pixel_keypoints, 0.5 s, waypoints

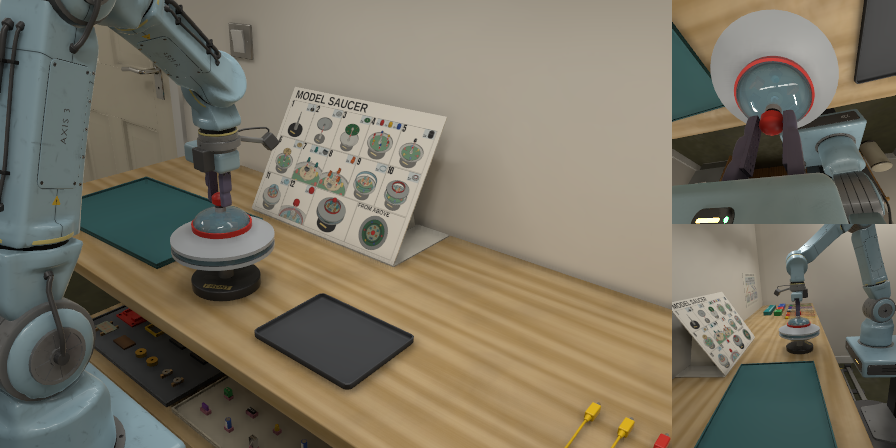R -189 -44 1032, 1 91 41, 71 28 -65, 26. Base. Camera 552, 0 -91 -41

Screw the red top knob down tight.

R380358499384458492389463506 B500500500
